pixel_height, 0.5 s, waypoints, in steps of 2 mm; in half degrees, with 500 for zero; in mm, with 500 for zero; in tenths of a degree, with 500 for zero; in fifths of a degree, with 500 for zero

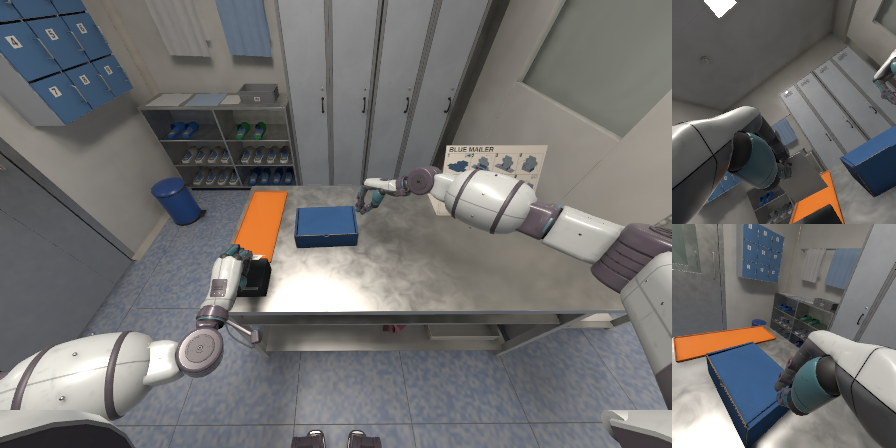R 97 580 605, -40 91 -9, -57 -17 81, 0, tips 20 50 153, 30 64 155, 6 63 154. L -262 550 363, -3 57 82, 1 82 -57, 0, tips 22 -52 152, 30 -66 154, 7 -66 154. Base. Head 0 48. Camera 1534, 0 74 67, 100 0 0

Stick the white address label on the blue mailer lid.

R350201473512468474500t501503499i500498499m500499501 L299220491500498499500t505469485i499523489m500513493 B500500500 E500500
